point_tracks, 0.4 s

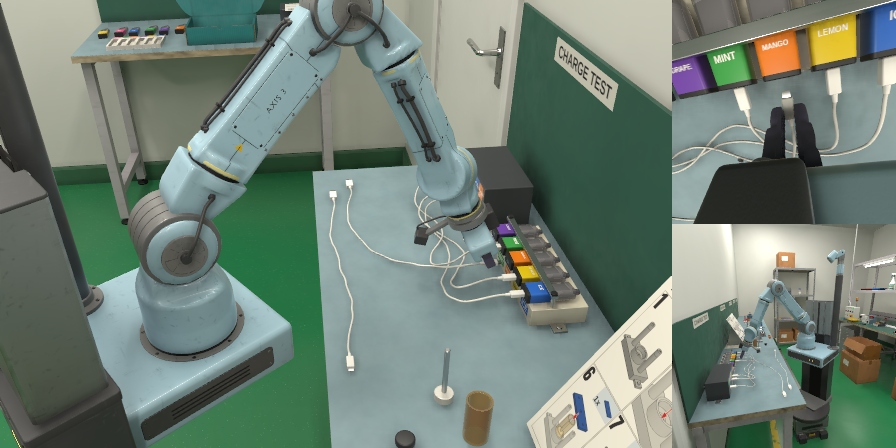R 271 57 1134, 46 73 50, 7 53 -84, 11. Base. Camera 1525, -3 -84 -54
0: (461.7, 204.8, 1.074)
1: (483.4, 249.8, 1.147)
2: (487.9, 259.6, 1.121)
base: (0.000, 0.000, 0.000)

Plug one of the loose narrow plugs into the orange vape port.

0: (470.4, 203.9, 1.074)
1: (492.3, 250.6, 1.143)
2: (495.4, 257.0, 1.126)
